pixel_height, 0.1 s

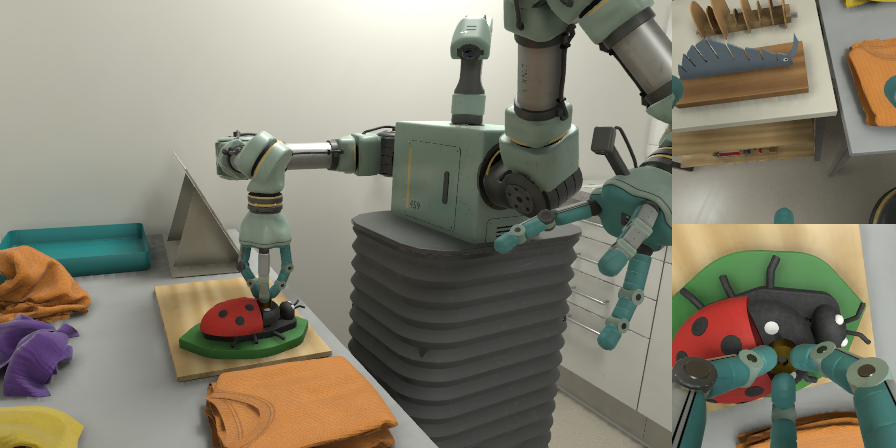R -116 347 897, 0 100 0, 90 0 -43, 13, tips 0 -14 146, 13 6 146, -13 7 146. L 243 175 506, -71 62 -35, -60 -26 75, 142, tips 0 82 147, 71 -41 147, -71 -41 147. Base. Camera 444, 1 24 97, 100 -3 0

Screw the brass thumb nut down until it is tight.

R264294091500577500499t500500500i497501500m501500500 L571280269500500500500 B500500500
